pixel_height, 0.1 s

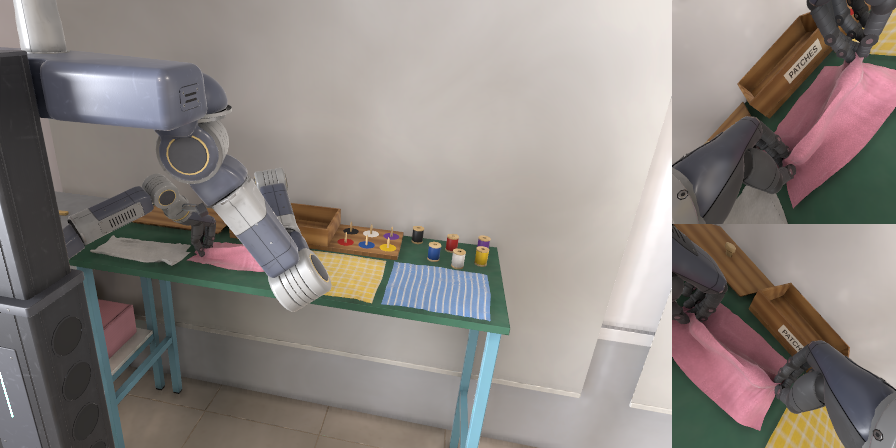R -154 574 1173, 0 100 0, -3 0 100, 0, tips 15 40 123, 22 52 125, 4 52 124, -13 47 122, -28 49 110. L -337 617 1206, 1 100 2, -47 2 -88, 0, tips 16 -33 124, 21 -49 125, 4 -47 125, -13 -47 121, -28 -49 109. Base. Camera 631, 1 40 92, 100 -4 0

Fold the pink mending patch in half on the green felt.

R269242058t502513495i499491496m500498499r500500500l500500500 L204246023500500500500t501485495i499507497m500505498r500500500l500499500 B500500500
